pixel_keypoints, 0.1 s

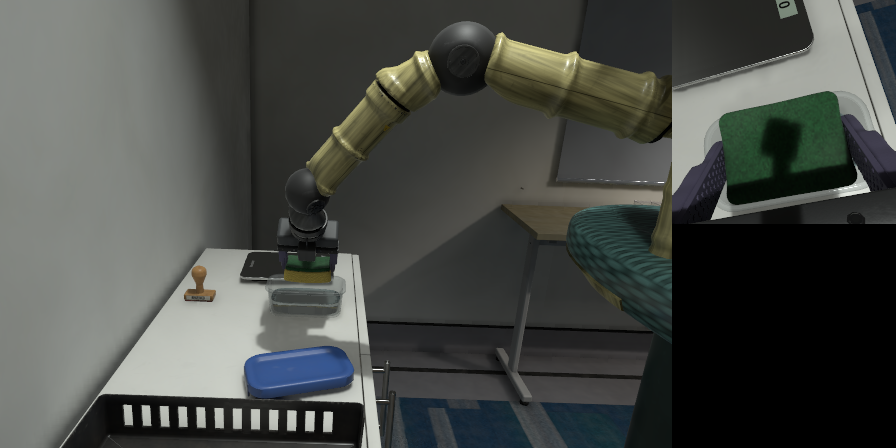R -56 80 995, -4 60 80, 100 5 1, 85. Camera 479, 4 -95 -30

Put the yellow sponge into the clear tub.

R470515505447564505495569505
